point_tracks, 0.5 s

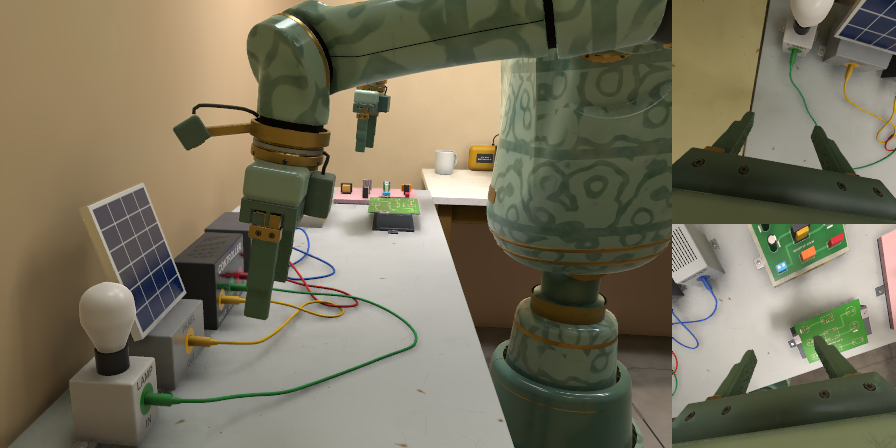R 66 -182 1291, -9 96 27, 27 -24 93, 80. L -63 57 531, -16 95 27, 9 -26 96, 80. Base. Camera 358, 1 -97 -26
0: (369.5, 89.8, 1.259)
1: (358.9, 145.9, 1.245)
2: (368.7, 141.2, 1.338)
10: (285.4, 159.1, 0.498)
11: (277.9, 266.4, 0.579)
12: (255.5, 305.4, 0.483)
base: (0.000, 0.000, 0.000)

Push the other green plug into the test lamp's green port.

0: (369.5, 89.7, 1.259)
1: (358.9, 145.8, 1.245)
2: (368.8, 141.2, 1.338)
10: (286.4, 157.9, 0.498)
11: (279.1, 265.5, 0.579)
12: (257.0, 304.3, 0.483)
